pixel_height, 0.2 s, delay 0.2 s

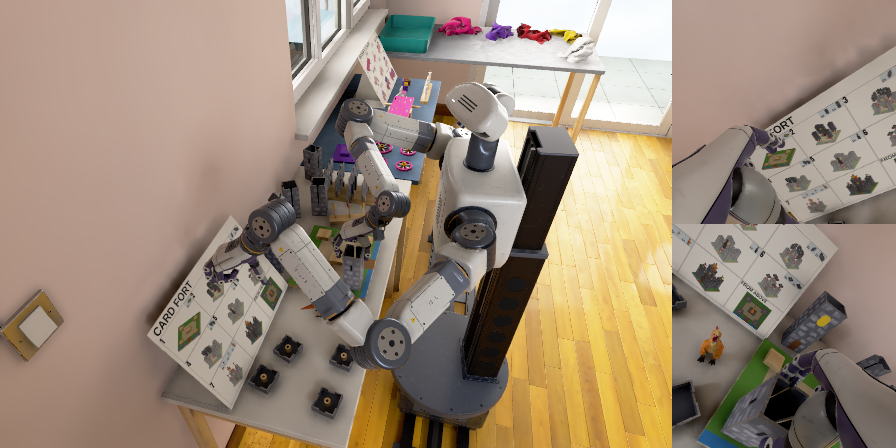R 31 917 920, 0 100 -1, -97 0 25, 66, tips 15 6 124, 24 87 126, 7 87 125, -10 41 66, -22 39 59. L -235 740 672, 0 100 0, 99 0 -13, 96, tips 15 12 123, 23 -105 124, 6 -106 125, -10 -40 69, -21 -38 63. Base. Camera 1060, -1 65 76, 100 2 0

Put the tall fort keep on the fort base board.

R352242189500500500501t500500500i500500500m500501500r500500499l500500500 L243263313500500500475t500484501i501514501m500516500r500499497l500499497 B500500500
